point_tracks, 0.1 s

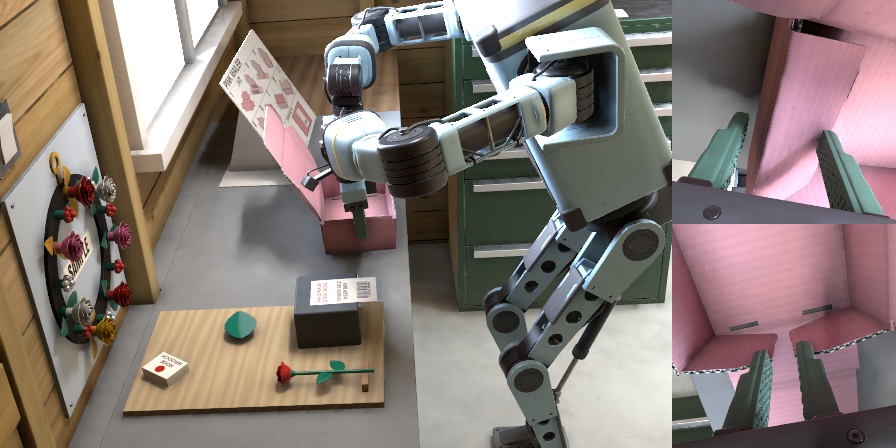R 36 -129 1978, 8 87 49, -100 8 1, 20. L 51 -2 1779, 18 78 60, -5 -60 80, 54. Base. Camera 920, -8 -87 -48
0: (347.2, 117.0, 1.920)
1: (359.8, 165.5, 1.978)
2: (342.0, 167.0, 1.978)
10: (350.0, 174.1, 1.707)
11: (358.6, 211.5, 1.809)
12: (361.2, 233.2, 1.749)
base: (0.000, 0.000, 0.000)

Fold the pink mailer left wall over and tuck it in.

0: (347.1, 120.3, 1.924)
1: (360.3, 168.5, 1.982)
2: (341.9, 170.1, 1.982)
10: (345.5, 180.4, 1.722)
11: (363.0, 219.8, 1.813)
12: (365.7, 238.6, 1.749)
base: (0.000, 0.000, 0.001)
